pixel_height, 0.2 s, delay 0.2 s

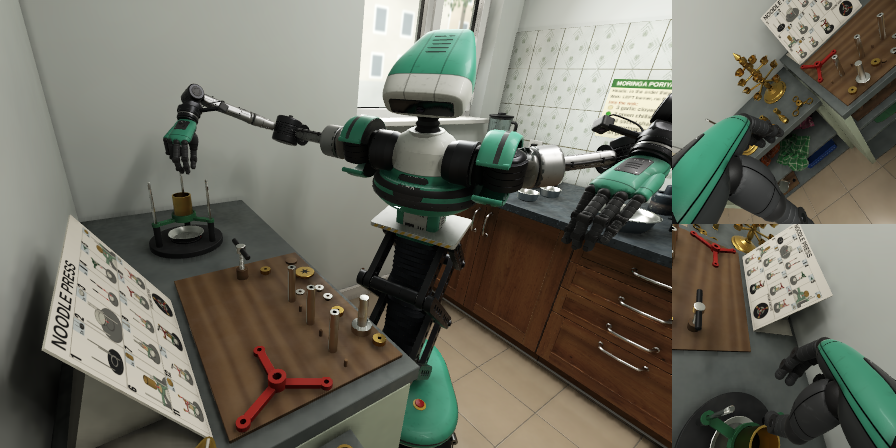R -429 261 993, -1 100 0, -6 0 -100, 38, tips 15 19 124, 24 72 126, 6 73 125, -10 40 66, -21 39 60. L 447 218 519, 0 100 -1, 90 1 43, 96, tips 15 12 123, 21 -106 124, 4 -106 125, -13 -107 122, -28 -104 102. Base. Camera 539, 2 39 92, 100 -5 0

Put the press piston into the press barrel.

R211179260500500499497t500502500i500499500m500499500r500500501l500500500 B500500500
